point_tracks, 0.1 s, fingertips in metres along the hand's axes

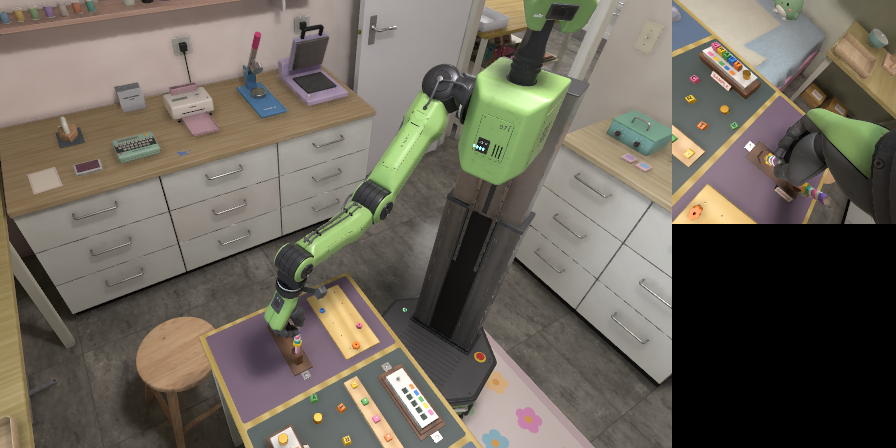R -99 256 1127, 30 48 82, -73 67 -13, 8, tips 15 35 124, 24 58 125, 6 57 125, -10 42 58. Base. Camera 1925, 5 -71 -70
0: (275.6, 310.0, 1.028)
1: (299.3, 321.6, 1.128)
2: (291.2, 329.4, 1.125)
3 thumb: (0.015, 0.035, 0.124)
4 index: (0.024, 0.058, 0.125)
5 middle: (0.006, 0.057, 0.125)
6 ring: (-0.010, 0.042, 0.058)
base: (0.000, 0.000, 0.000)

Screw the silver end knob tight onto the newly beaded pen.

0: (270.2, 300.6, 1.049)
1: (298.4, 323.3, 1.127)
2: (291.4, 326.7, 1.130)
3 thumb: (0.016, 0.039, 0.123)
4 index: (0.023, 0.056, 0.125)
5 middle: (0.006, 0.053, 0.123)
